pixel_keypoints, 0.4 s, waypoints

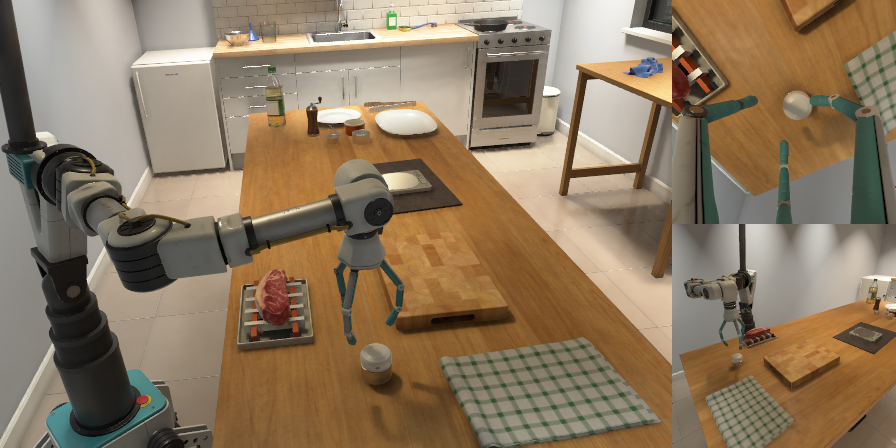R 52 192 1046, 4 88 48, 58 37 -73, 90, tips 0 -52 200, 44 26 200, -44 26 200. Base. Camera 783, -4 -88 -47

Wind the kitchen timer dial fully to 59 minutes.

R535590497514648493560686500t500500500i500500500m500500500 B500500500
